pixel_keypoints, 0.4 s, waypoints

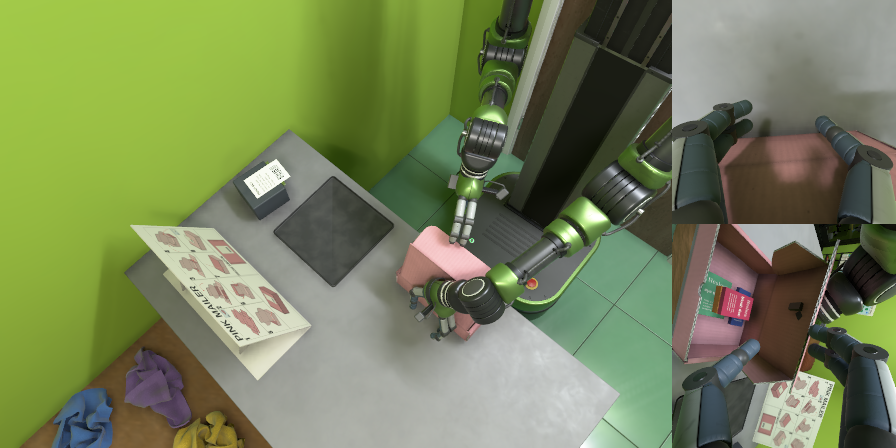R 277 25 1163, -18 96 21, -15 19 -97, 54, tips 0 -36 146, 12 35 147, -12 34 146. L 219 231 1242, -15 56 81, -61 -70 37, 70, tips 0 44 146, 12 -42 146, -12 -43 146. Base. Camera 1304, -12 -43 -90

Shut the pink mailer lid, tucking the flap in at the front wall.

R610423546595498524606498519t500497500i500503500m500505501 L604607500575617501602663499t500500500i500500500m500500500 B500500500
